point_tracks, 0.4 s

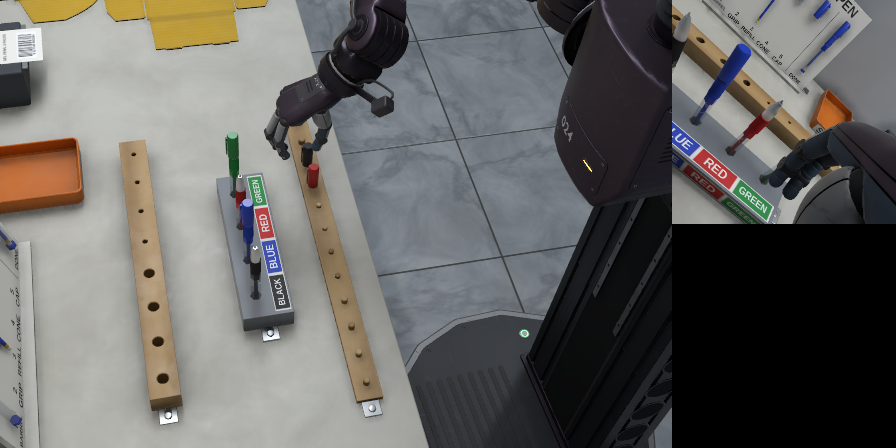R -50 -108 1340, -6 60 80, -97 14 -18, 32, tips 12 17 105, 20 61 106, 5 61 105, -8 34 56, -18 33 50. Base. Camera 1146, 6 -60 -80
0: (302.1, 83.7, 1.245)
1: (317.4, 143.3, 1.345)
2: (281.0, 147.8, 1.336)
3: (0.012, 0.017, 0.105)
4: (0.020, 0.061, 0.106)
5: (0.005, 0.061, 0.105)
6: (-0.008, 0.034, 0.056)
7: (-0.018, 0.033, 0.050)
base: (0.000, 0.000, 0.000)

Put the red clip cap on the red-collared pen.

0: (316.6, 97.8, 1.319)
1: (330.2, 153.2, 1.420)
2: (295.6, 157.6, 1.410)
3: (0.013, 0.017, 0.105)
4: (0.020, 0.062, 0.106)
5: (0.005, 0.062, 0.105)
